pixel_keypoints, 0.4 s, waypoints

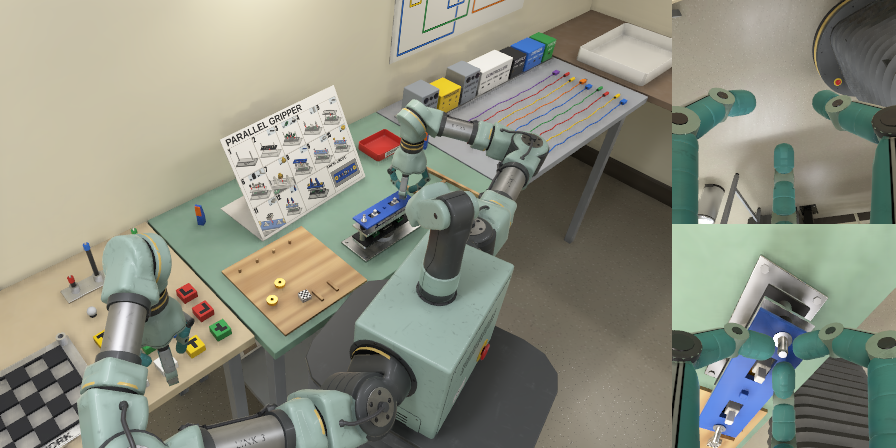R 191 -87 1605, -3 74 67, 68 51 -53, 16, tips 0 -16 132, 14 8 132, -14 8 132. L -284 228 971, -3 74 67, 55 -55 63, 50, tips 0 33 147, 29 -16 147, -29 -17 146. Base. Camera 1130, 3 -74 -67

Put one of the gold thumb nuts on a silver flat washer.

R573397498562444499573455497t500499501i501501501m499501501 L317634500346680501314726498t500500500i500500500m500500500 B500500500
